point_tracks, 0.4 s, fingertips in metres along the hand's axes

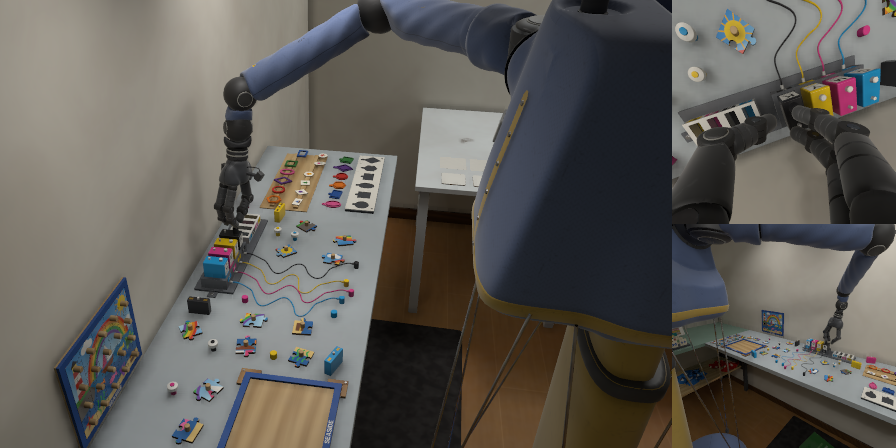R -289 -18 1763, -9 92 37, -47 29 -83, 18, tips 0 -21 177, 15 20 178, -15 20 178. Base. Camera 1842, 1 -85 -53
0: (235.5, 177.0, 1.718)
1: (238.4, 215.0, 1.779)
2: (230.3, 218.8, 1.747)
3 thumb: (0.000, -0.021, 0.177)
4 index: (0.015, 0.020, 0.178)
5 middle: (-0.015, 0.020, 0.178)
base: (0.000, 0.000, 0.000)

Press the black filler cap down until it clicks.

0: (237.0, 181.0, 1.726)
1: (239.8, 218.7, 1.786)
2: (231.7, 222.5, 1.755)
3 thumb: (0.000, -0.022, 0.177)
5 middle: (-0.015, 0.019, 0.178)
